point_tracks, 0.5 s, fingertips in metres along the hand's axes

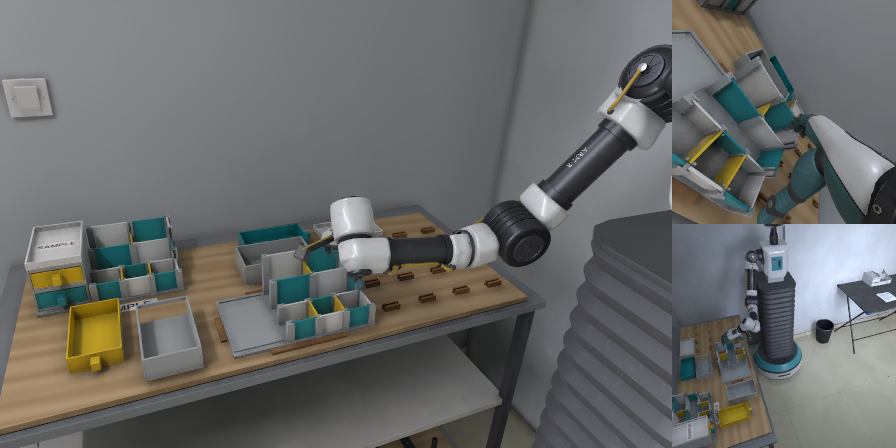R 20 94 1075, 26 74 62, -44 -48 76, 96, tips 15 -24 117, 21 118 117, 4 118 119, -12 118 114, -28 115 95. Base. Camera 692, 3 -89 -44
0: (329.3, 225.6, 1.000)
1: (357.6, 282.5, 1.031)
2: (332.6, 252.9, 1.119)
3 thumb: (0.015, -0.024, 0.117)
4 index: (0.021, 0.118, 0.117)
5 middle: (0.004, 0.118, 0.119)
6 ring: (-0.012, 0.118, 0.114)
7 little: (-0.028, 0.115, 0.095)
base: (0.000, 0.000, 0.000)

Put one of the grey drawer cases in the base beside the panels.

0: (333.1, 225.5, 0.994)
1: (366.6, 276.0, 1.040)
2: (324.9, 256.1, 1.107)
3 thumb: (0.015, -0.021, 0.117)
4 index: (0.021, 0.116, 0.118)
5 middle: (0.004, 0.117, 0.119)
6 ring: (-0.012, 0.118, 0.115)
7 little: (-0.028, 0.115, 0.094)
